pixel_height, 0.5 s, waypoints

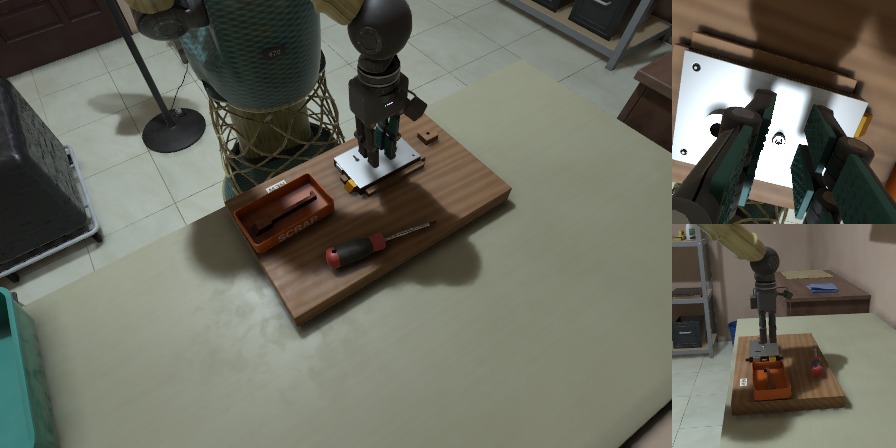R 42 540 536, 1 100 0, -85 0 -52, 24. Base. Camera 640, -5 82 57, 100 6 0

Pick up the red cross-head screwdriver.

R376146103 B500500500
